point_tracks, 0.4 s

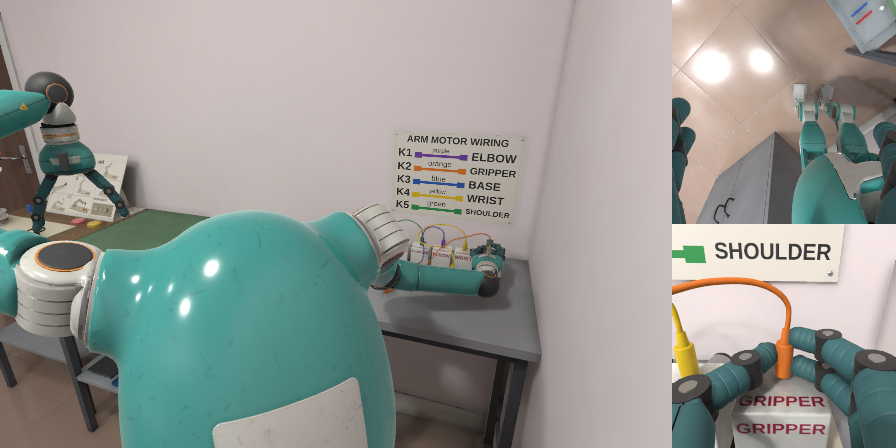R 488 79 1302, 35 -36 86, 93 6 -35, 6, tips 0 -12 145, 12 11 146, -12 11 146. L -508 -17 812, 1 93 37, 91 -17 39, 126, tips 0 75 145, 12 -74 147, -12 -74 147. Base. Camera 1453, -1 -93 -36
0: (486.1, 264.3, 1.198)
1: (482.9, 247.3, 1.306)
2: (491.4, 247.9, 1.297)
3: (0.000, -0.012, 0.145)
4: (0.012, 0.011, 0.146)
5: (-0.012, 0.011, 0.146)
10: (65.4, 155.1, 0.767)
11: (121.5, 209.0, 0.840)
12: (37.4, 220.6, 0.783)
13: (0.000, 0.075, 0.145)
14: (0.012, -0.074, 0.147)
15: (-0.012, -0.074, 0.147)
base: (0.000, 0.000, 0.000)

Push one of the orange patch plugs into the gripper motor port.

0: (485.5, 268.2, 1.202)
1: (483.1, 251.5, 1.310)
2: (489.8, 252.0, 1.303)
3: (0.000, 0.010, 0.132)
4: (0.012, -0.007, 0.137)
5: (-0.012, -0.006, 0.138)
10: (66.8, 154.8, 0.768)
11: (122.5, 208.7, 0.841)
12: (38.6, 220.1, 0.784)
base: (0.000, 0.000, -0.001)
